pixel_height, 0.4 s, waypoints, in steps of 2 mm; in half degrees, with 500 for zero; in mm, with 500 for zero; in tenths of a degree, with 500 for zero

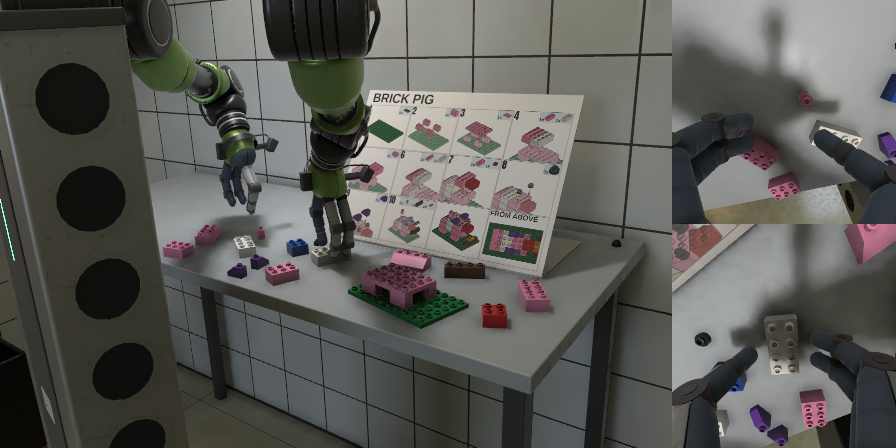R -30 365 1011, 0 100 -1, 42 -1 -91, 52, tips 0 -35 146, 12 34 147, -12 33 147. L -200 335 1164, 0 100 0, 50 0 -87, 53, tips 0 36 133, 12 -35 134, -12 -34 134. Base. Camera 1138, -2 31 95, 100 6 0

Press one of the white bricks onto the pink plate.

R330247382500500500484t500509500i500492500m500491500 L243206402500500500499t500500500i500501500m500500500 B500500500
